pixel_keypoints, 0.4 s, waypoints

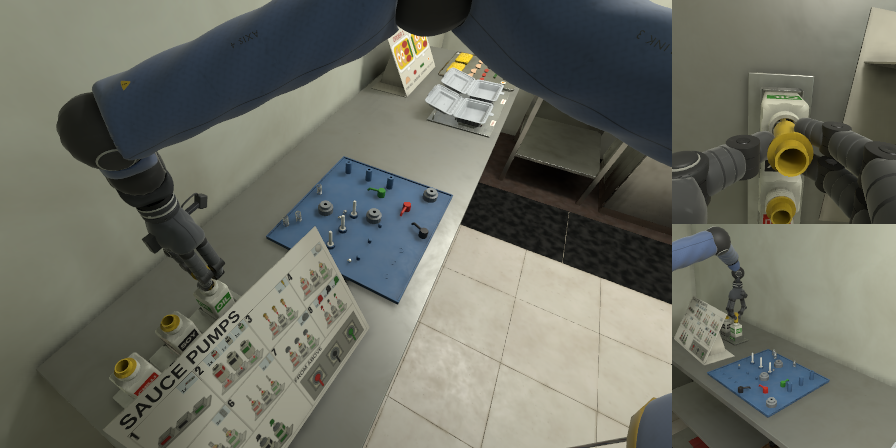R -282 102 662, 6 69 72, 86 34 -39, 13, tips 0 -18 176, 15 18 178, -15 18 178. Base. Camera 729, 1 -67 -74

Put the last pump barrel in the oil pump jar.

R343521518363574511370581519t500509497i500493498m500493498 B500500500
